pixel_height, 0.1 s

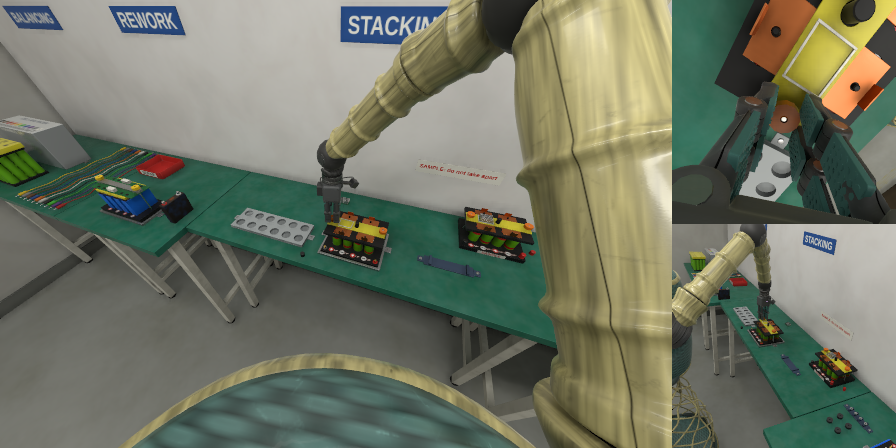R -12 536 593, -1 100 0, -7 0 -100, 22. Camera 643, 0 70 71, 100 0 0

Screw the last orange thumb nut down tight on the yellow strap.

R331214106500553500495
